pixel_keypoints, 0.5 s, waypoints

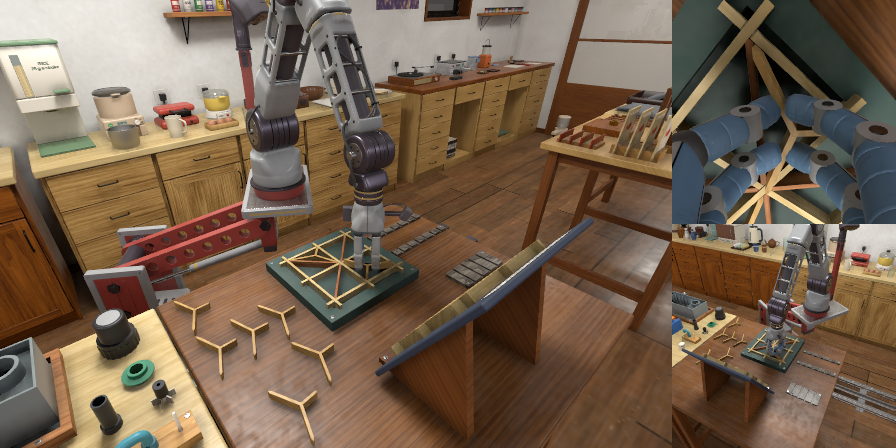R 70 86 811, 2 90 44, -12 44 -89, 1, tips 18 -9 146, 18 8 146, -18 8 146, -18 -9 146. Base. Camera 1335, -2 -86 -50

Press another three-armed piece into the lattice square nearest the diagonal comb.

R532489492530556498531561506t500512494i500482491m500480490r500520490 B500500500
